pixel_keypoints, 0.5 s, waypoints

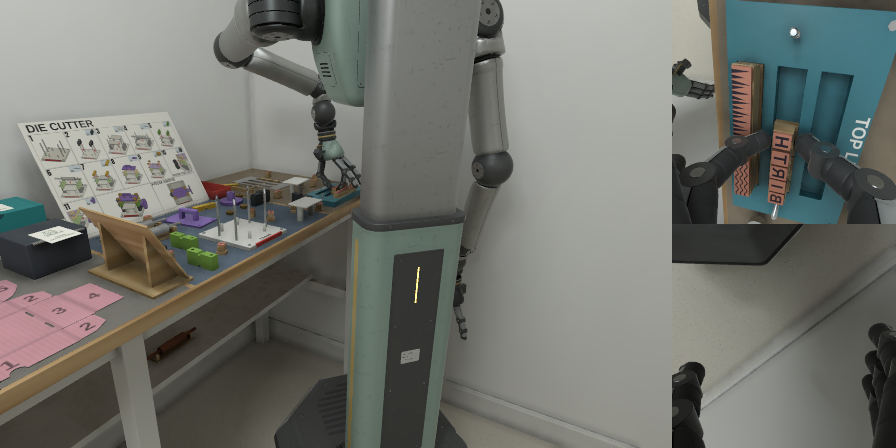R 375 329 1395, 3 93 36, -42 -32 85, 126, tips 0 -75 145, 23 74 147, 0 74 147, -23 74 147. L -6 -128 1374, 15 96 25, -87 1 49, 19, tips 0 18 145, 23 -88 140, 0 -19 147, -23 -88 140. Base. Camera 1207, 2 -94 -34

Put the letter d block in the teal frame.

R613598500t500500500i500500500m500500500r500500500 L491374492490430494504429490t500503500i500486489m500500500r500485490 B500500500
